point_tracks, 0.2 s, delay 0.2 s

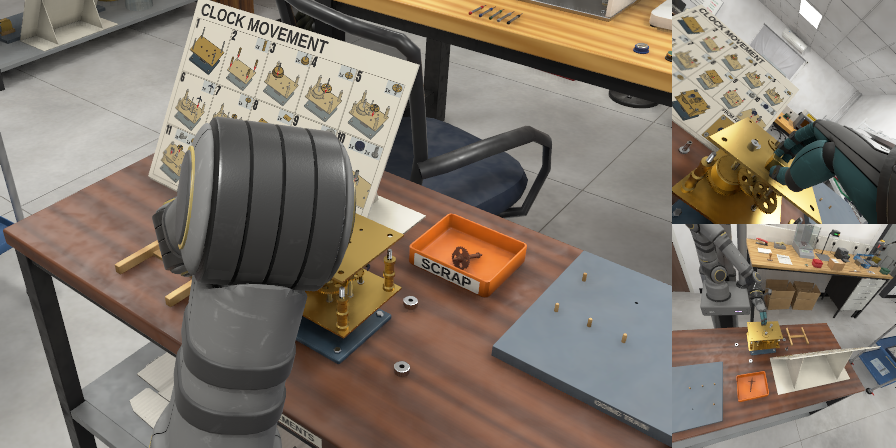R -41 17 939, 19 49 85, 60 -74 29, 9, tips 12 32 103, 19 53 105, 6 53 105. Base. Camera 702, -1 -82 -57
0: (272.9, 182.7, 0.837)
1: (291.6, 246.8, 0.935)
2: (306.9, 228.2, 0.943)
3: (0.012, 0.032, 0.103)
4: (0.019, 0.053, 0.105)
5: (0.006, 0.053, 0.105)
base: (0.000, 0.000, 0.000)

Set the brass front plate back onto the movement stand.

0: (273.0, 192.0, 0.842)
1: (294.3, 251.2, 0.942)
2: (304.8, 238.2, 0.947)
3: (0.015, 0.050, 0.096)
4: (0.018, 0.042, 0.101)
5: (0.005, 0.042, 0.100)
